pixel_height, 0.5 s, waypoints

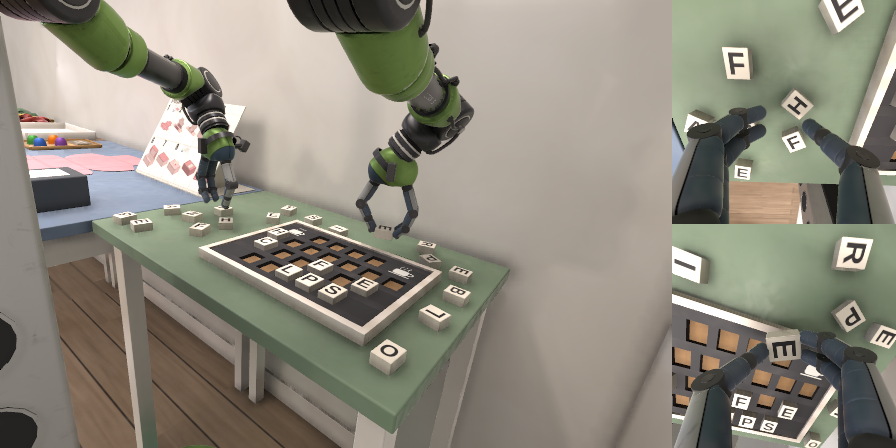R 117 223 660, 1 100 4, 97 0 -23, 31, tips 0 -24 145, 12 24 146, -12 24 146. L -245 230 778, -1 100 0, 76 0 -65, 39, tips 0 29 146, 12 -28 147, -12 -27 147. Base. Camera 296, 3 32 95, 100 -9 0

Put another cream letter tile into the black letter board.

R359240072507413496485t500507498i500493498m500493498 L163191064501510501499t500500500i500500500m500499500 B500500500
